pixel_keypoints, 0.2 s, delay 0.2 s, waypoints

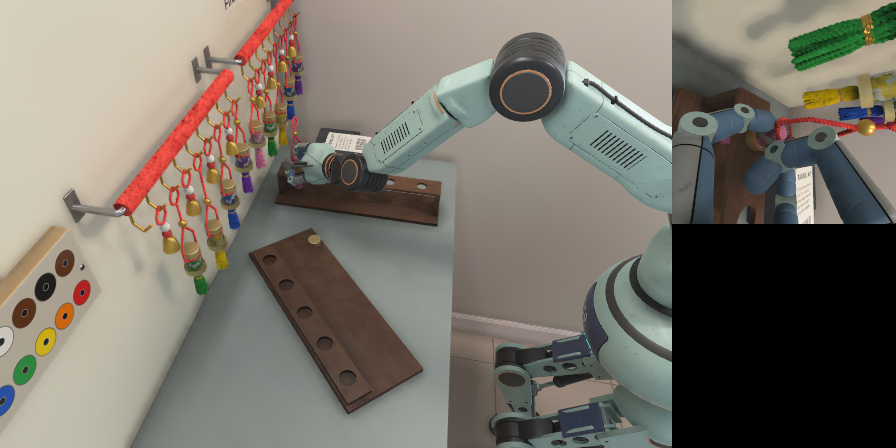R -98 -157 1133, -61 -23 76, 46 -88 10, 27, tips 0 -18 137, -18 -11 95, -20 15 148. Base. Camera 1564, 0 -72 -69

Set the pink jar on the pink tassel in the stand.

R487411501452415500463386501t500493500i500500500m493496499 B500500500
